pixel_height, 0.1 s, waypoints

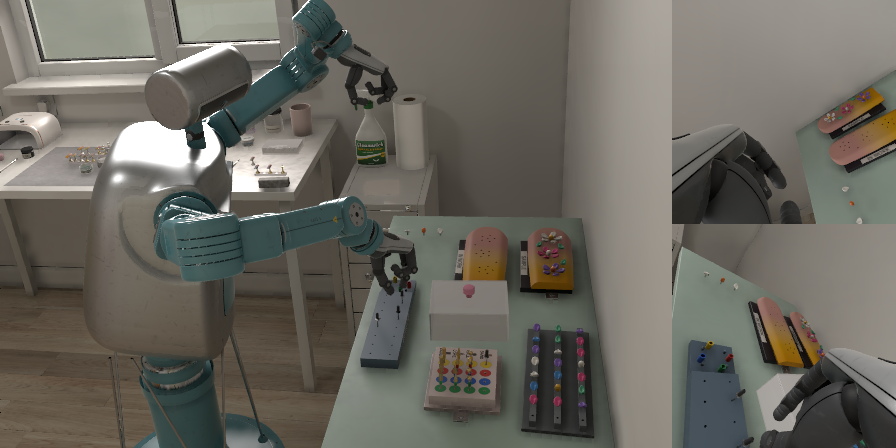R 43 782 1269, 5 100 3, 84 -6 55, 5, tips 15 32 124, 15 62 126, 6 43 74. L 29 543 1617, 0 100 0, -100 0 -9, 7, tips 18 -31 106, 18 -63 108, 7 -43 74. Base. Camera 879, -4 45 89, 100 9 0

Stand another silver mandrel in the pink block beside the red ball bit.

R396296071500501500501t500500500i500500500m500500499 L371105336500500500501t500500500i501500500m500500500 B500500500
